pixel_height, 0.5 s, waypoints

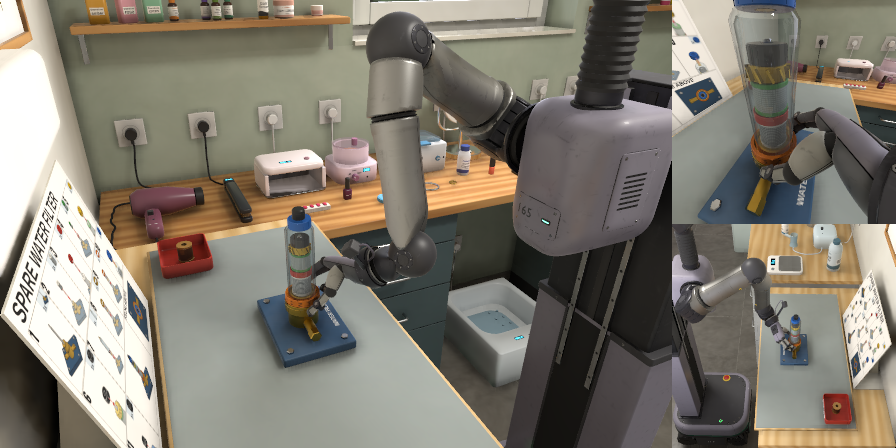R -54 464 654, -70 67 -25, -33 1 94, 51, tips 10 8 104, 20 70 105, 6 71 106, -8 36 47. Base. Camera 533, 0 45 89, 100 1 0

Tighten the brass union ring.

R304298068500495500485t510531494i498484498m499483495r500499501 B500500500
